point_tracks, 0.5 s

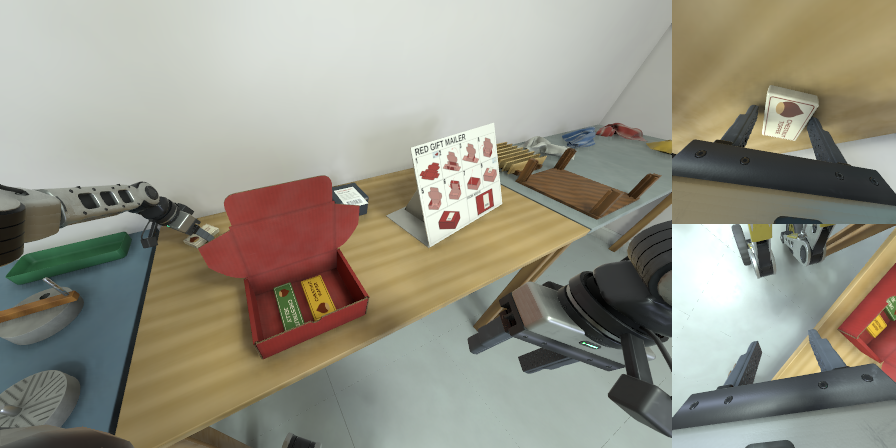R 233 180 312, -23 70 67, -94 -33 2, 66. L -430 33 709, 16 46 87, -91 -26 31, 69. Base. Camera 1260, 0 -76 -64
0: (587.9, 315.4, 0.231)
1: (532.4, 363.1, 0.310)
2: (472.8, 341.5, 0.313)
10: (168.3, 214.8, 0.604)
11: (189.1, 229.7, 0.723)
12: (209.6, 237.5, 0.695)
base: (0.000, 0.000, 0.000)

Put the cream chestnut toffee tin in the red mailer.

10: (164.2, 209.3, 0.589)
11: (188.7, 226.4, 0.704)
12: (204.0, 232.1, 0.684)
